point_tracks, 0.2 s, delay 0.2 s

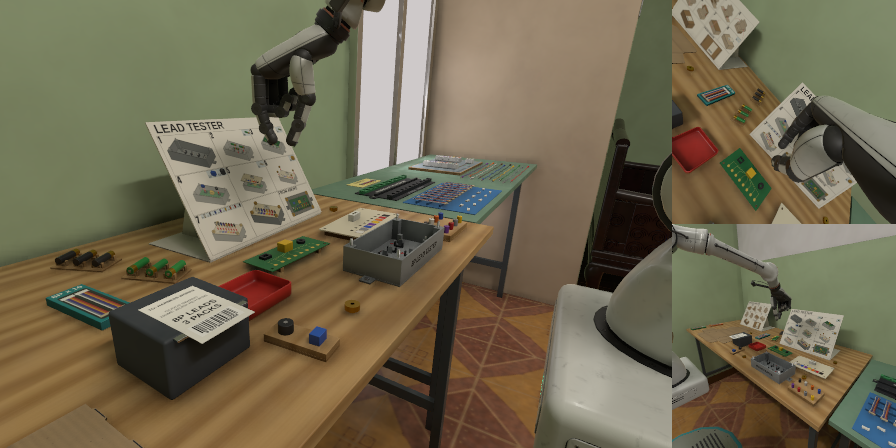R -101 -165 721, -6 95 31, -97 -12 20, 5, tips 22 47 177, 22 85 178, 9 62 106, -14 57 94, -30 56 85. Base. Camera 317, 2 -95 -31
0: (281.7, 64.1, 0.683)
1: (287.2, 134.3, 0.719)
2: (274.4, 133.2, 0.723)
3: (0.022, 0.047, 0.177)
4: (0.022, 0.085, 0.178)
5: (0.009, 0.062, 0.106)
6: (-0.014, 0.057, 0.094)
7: (-0.030, 0.056, 0.085)
base: (0.000, 0.000, 0.000)

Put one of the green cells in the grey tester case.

0: (226.5, 62.1, 0.669)
1: (233.3, 133.9, 0.704)
2: (220.2, 132.5, 0.708)
3: (0.022, 0.047, 0.176)
4: (0.022, 0.086, 0.178)
7: (-0.029, 0.056, 0.085)
